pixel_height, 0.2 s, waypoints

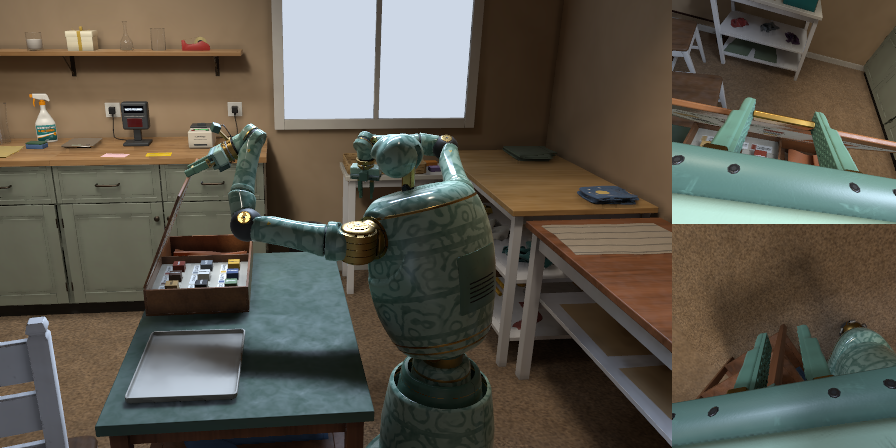R 121 665 2218, 4 99 17, 96 0 -26, 30. L -436 459 1782, -89 44 -9, -10 0 99, 60. Base. Camera 834, 0 33 94, 100 -1 0

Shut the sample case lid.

R365194169500500500500 L190169376499500500494 B500500500
